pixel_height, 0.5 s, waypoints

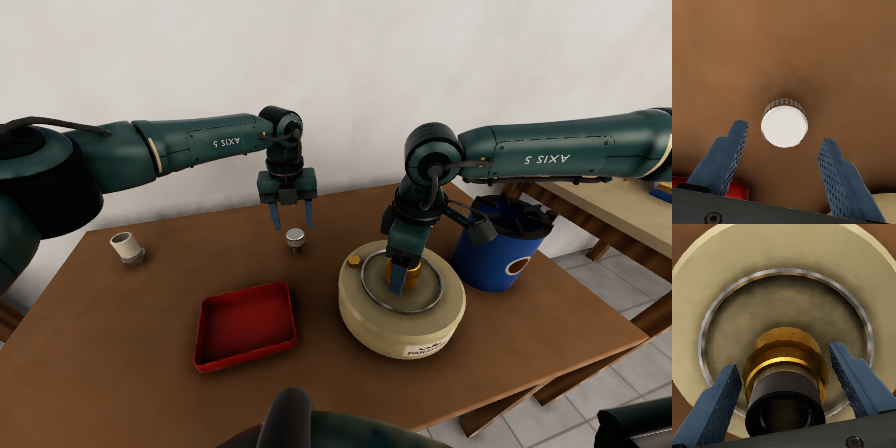R 115 335 290, 0 100 1, -45 1 -89, 72. L -95 353 440, 0 100 0, 99 0 15, 58. Base. Head -9 39. Camera 441, 0 63 78, 100 0 0

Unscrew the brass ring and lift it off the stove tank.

R402268106500500500449 L292222088 B500500500
